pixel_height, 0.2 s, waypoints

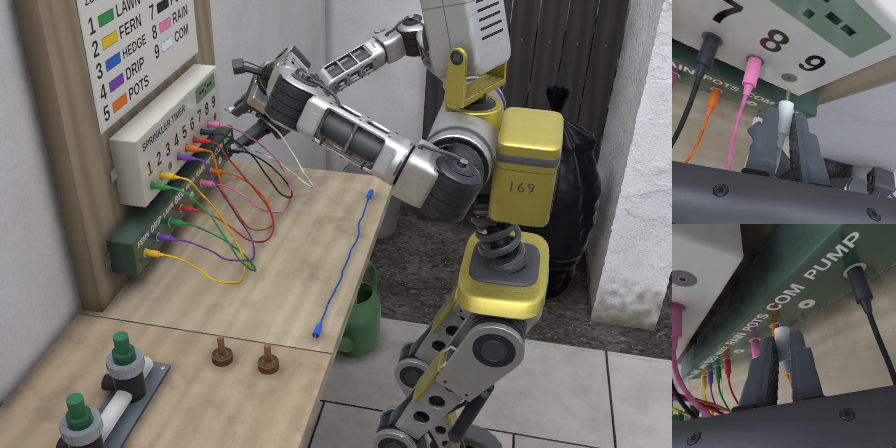R -223 778 1610, -80 51 -32, 16 69 70, 11. L -218 674 1578, -62 64 45, 21 -42 89, 11. Base. Camera 909, 0 53 85, 100 0 0

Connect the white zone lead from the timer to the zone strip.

R242158091500500500489 L237115209500500500489 B500500500
